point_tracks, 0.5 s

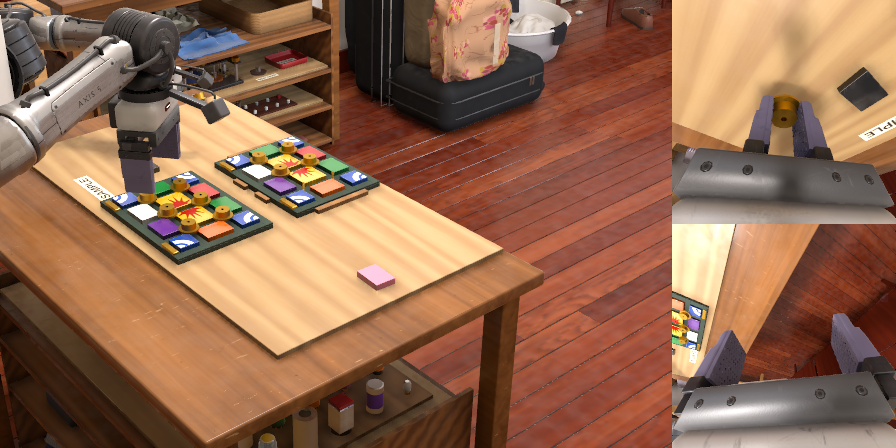R -242 -77 1428, 1 87 49, -19 48 -86, 94. L -359 -218 2242, 0 87 50, -40 46 -80, 24. Base. Camera 991, -1 -87 -49
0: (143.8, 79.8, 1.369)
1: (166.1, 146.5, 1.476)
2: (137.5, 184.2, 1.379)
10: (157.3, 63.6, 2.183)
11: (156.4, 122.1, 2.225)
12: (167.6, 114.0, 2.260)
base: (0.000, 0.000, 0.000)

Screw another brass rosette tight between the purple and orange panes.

0: (143.7, 79.7, 1.368)
1: (166.1, 146.4, 1.476)
2: (137.5, 184.2, 1.379)
10: (209.6, 78.0, 2.112)
11: (216.2, 137.2, 2.157)
12: (211.0, 130.6, 2.185)
